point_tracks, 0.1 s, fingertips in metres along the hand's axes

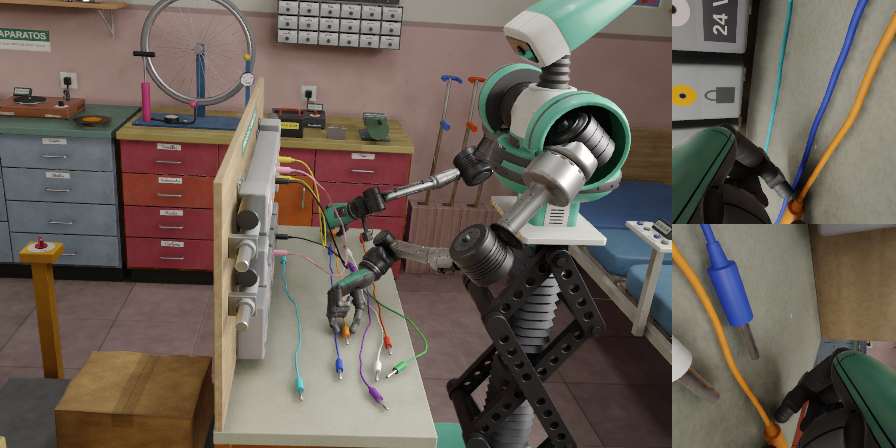R -10 29 2013, -7 44 90, -100 -4 -6, 10, tips 15 29 124, 15 64 125, 6 43 74, -10 40 66, -22 39 60. L 19 235 1488, -1 93 -37, 100 4 9, 10, tips 15 -29 124, 15 -65 125, 6 -43 74, -10 -40 66, -21 -39 60. Base. Camera 1590, 6 -93 -36
0: (334.6, 214.8, 1.905)
1: (336.6, 232.6, 2.014)
2: (326.8, 232.2, 2.012)
3 thumb: (0.015, 0.029, 0.124)
4 index: (0.015, 0.064, 0.125)
5 middle: (0.006, 0.043, 0.074)
6 ring: (-0.010, 0.040, 0.066)
7 little: (-0.022, 0.039, 0.060)
10: (343.5, 275.9, 1.533)
11: (350.0, 326.8, 1.489)
12: (337.0, 326.4, 1.487)
13 thumb: (0.015, -0.029, 0.124)
14 index: (0.015, -0.065, 0.125)
15 middle: (0.006, -0.043, 0.074)
16 ring: (-0.010, -0.040, 0.066)
17 little: (-0.021, -0.039, 0.060)
base: (0.000, 0.000, 0.000)

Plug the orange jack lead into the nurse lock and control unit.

0: (334.9, 215.2, 1.906)
1: (335.7, 233.0, 2.014)
2: (328.2, 232.7, 2.012)
3 thumb: (0.015, 0.034, 0.124)
4 index: (0.015, 0.059, 0.125)
5 middle: (0.006, 0.043, 0.073)
7 little: (-0.021, 0.039, 0.059)
10: (344.1, 276.8, 1.533)
11: (349.4, 327.7, 1.490)
12: (338.7, 327.4, 1.488)
13 thumb: (0.015, -0.032, 0.124)
14 index: (0.015, -0.061, 0.125)
16 ring: (-0.010, -0.041, 0.066)
base: (0.000, 0.000, 0.001)
